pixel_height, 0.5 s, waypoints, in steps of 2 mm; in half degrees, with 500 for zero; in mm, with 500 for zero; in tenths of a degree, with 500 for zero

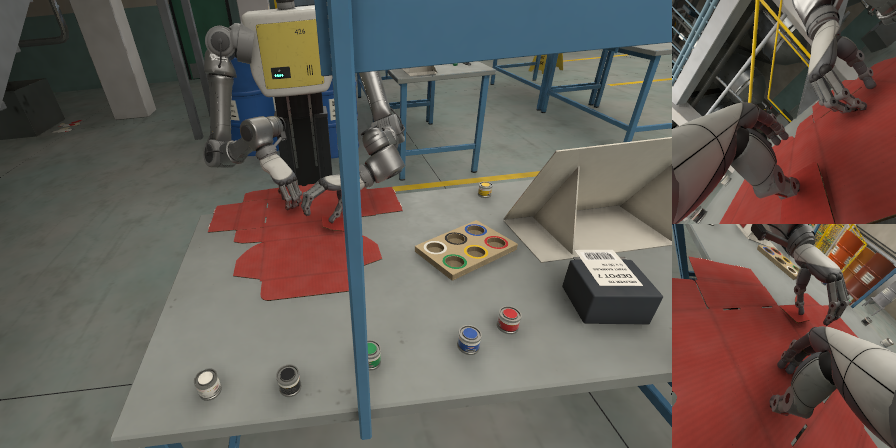R -192 589 1088, 0 100 8, 61 6 -79, 43, tips 14 21 134, 25 80 136, 7 80 135, -11 81 131. L -88 559 939, -49 84 -23, 83 53 16, 62, tips 12 -12 134, 25 -90 135, 6 -91 136, -11 -91 131. Base. Camera 1409, -4 54 84, 100 8 0

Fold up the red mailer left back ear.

R289201405503500502502t500500500i500502500m500503503r500500500 L318210429500500500504t500504500i500497500m500497500r500497500 B500500500
